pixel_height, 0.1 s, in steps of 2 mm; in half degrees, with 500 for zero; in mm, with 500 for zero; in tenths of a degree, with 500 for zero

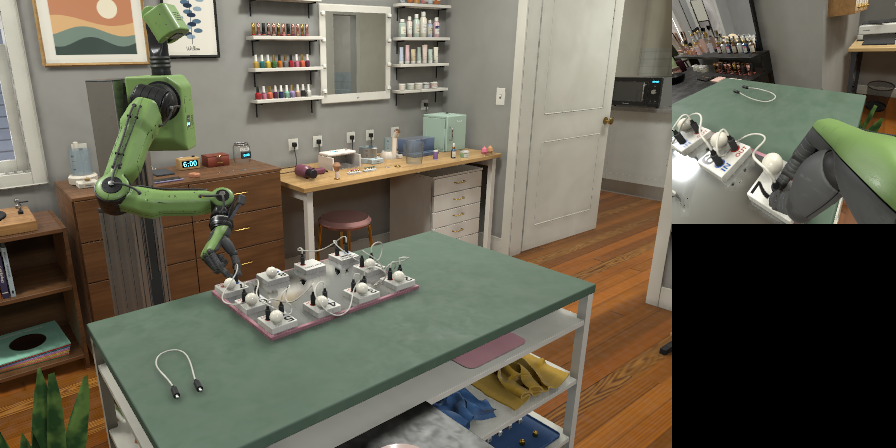R -277 524 1284, 53 78 -34, -63 9 -77, 0, tips 17 35 124, 16 55 125, 6 45 63, -11 43 55. Base. Camera 1415, -1 29 96, 100 2 0

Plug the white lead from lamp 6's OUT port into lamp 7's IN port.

R232276443501500501499t501522491i504481492m500500500r500500500 B500500500
